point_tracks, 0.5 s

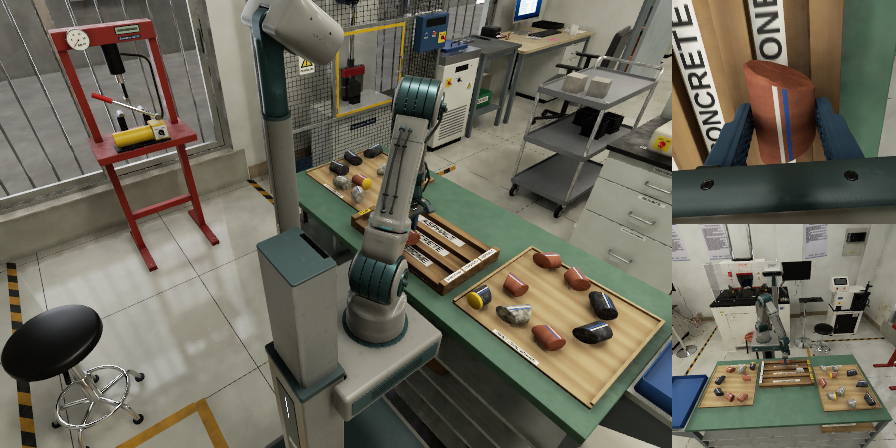R 230 27 1287, 2 80 61, -81 37 -46, 49. Base. Camera 886, -1 -80 -60
0: (408.7, 201.0, 1.214)
1: (412.7, 227.4, 1.303)
2: (397.4, 235.3, 1.271)
base: (0.000, 0.000, 0.000)

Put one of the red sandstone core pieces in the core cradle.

0: (407.6, 209.5, 1.234)
1: (410.4, 235.5, 1.320)
2: (397.8, 242.3, 1.294)
